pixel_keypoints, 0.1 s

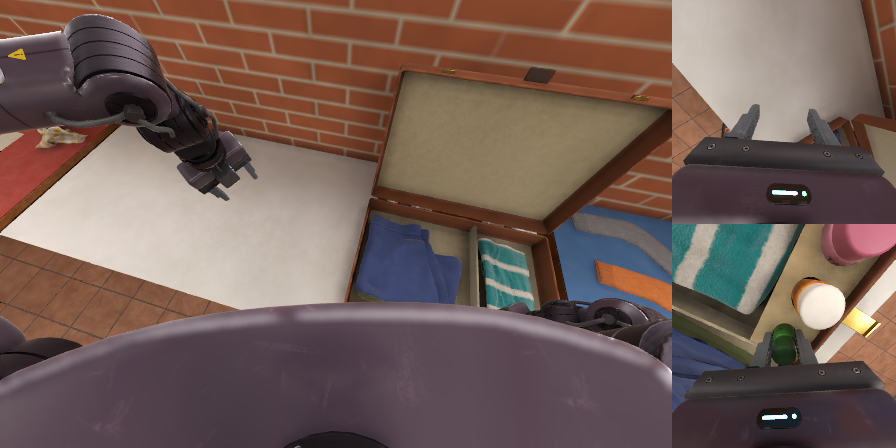R 436 290 602, 0 48 88, 32 83 -45, 31. L -221 -90 506, 0 24 97, 75 -64 16, 69. Base. Camera 735, 0 -49 -87

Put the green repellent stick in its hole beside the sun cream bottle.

R695655499652641505668678494 L373398500 B500500500
